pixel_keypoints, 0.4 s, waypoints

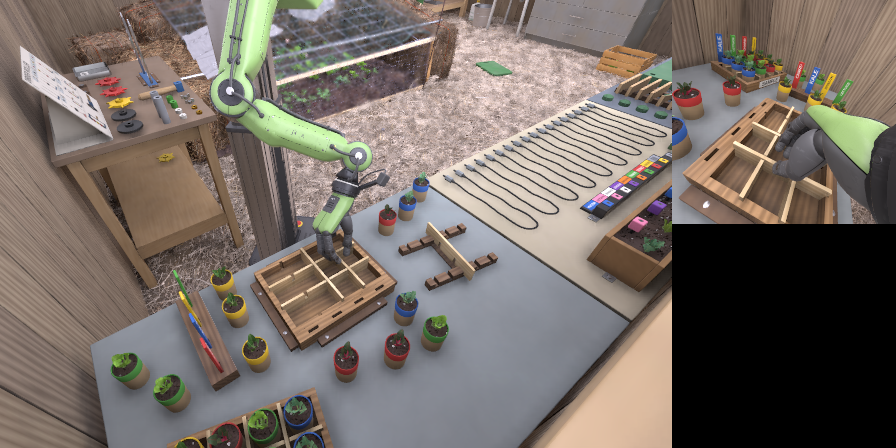R 10 70 786, 19 86 47, -77 43 -47, 14, tips 15 31 125, 24 62 125, 7 60 126, -10 42 57. Base. Camera 1485, -2 -72 -69

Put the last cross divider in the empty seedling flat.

R508483456523552450505563449t500494499i500505499m499508499r500498508 B500500500
